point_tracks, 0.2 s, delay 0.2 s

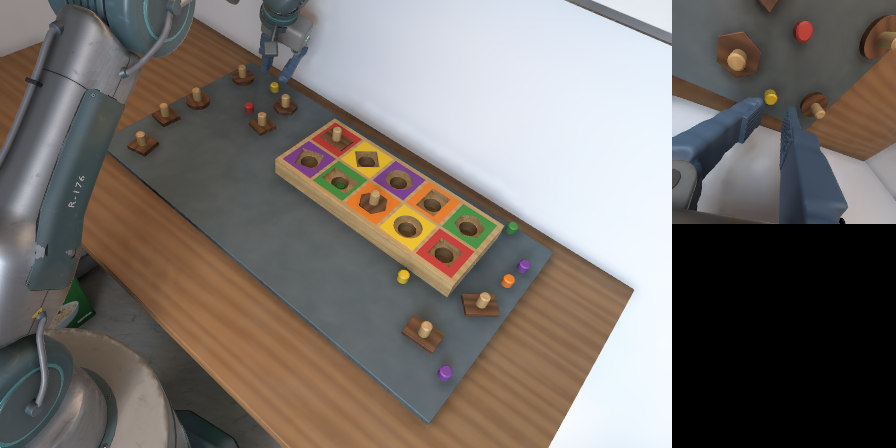R -133 -319 1006, -24 36 90, -88 -48 -4, 26. Base. Camera 659, 9 -62 -78
0: (277.6, 23.1, 0.898)
1: (279.4, 71.6, 1.007)
2: (259.3, 60.4, 1.005)
base: (0.000, 0.000, 0.000)

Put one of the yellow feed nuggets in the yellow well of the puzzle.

0: (278.5, 32.1, 0.911)
1: (280.1, 79.0, 1.020)
2: (260.3, 68.0, 1.017)
